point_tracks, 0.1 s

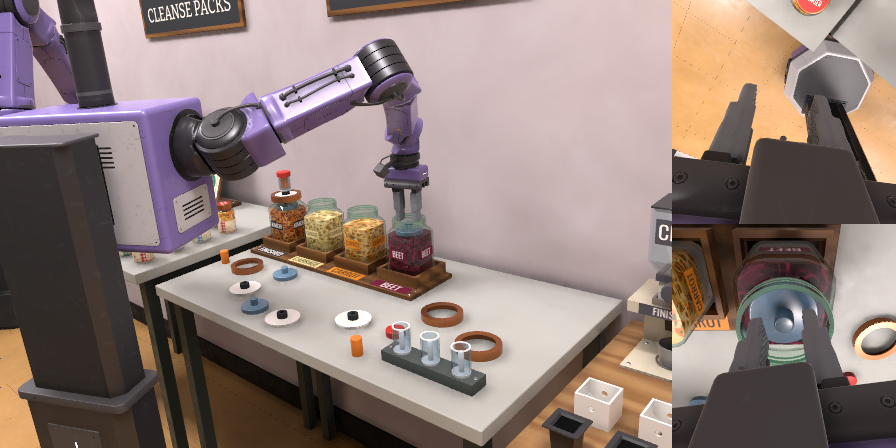R 173 -19 1442, 9 95 31, 83 10 -56, 32. L -601 -93 1554, 9 95 30, 94 2 -35, 46. Base. Camera 593, -9 -95 -30
0: (404.6, 166.0, 1.405)
1: (397.8, 214.0, 1.456)
2: (417.1, 216.0, 1.427)
10: (92.1, 141.0, 1.518)
11: (112.3, 187.1, 1.543)
12: (91.7, 187.0, 1.566)
base: (0.000, 0.000, 0.000)

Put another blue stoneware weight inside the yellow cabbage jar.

0: (397.2, 149.7, 1.389)
1: (390.5, 198.8, 1.440)
2: (410.0, 200.5, 1.411)
10: (91.7, 141.0, 1.518)
11: (112.0, 187.1, 1.543)
12: (91.4, 187.1, 1.566)
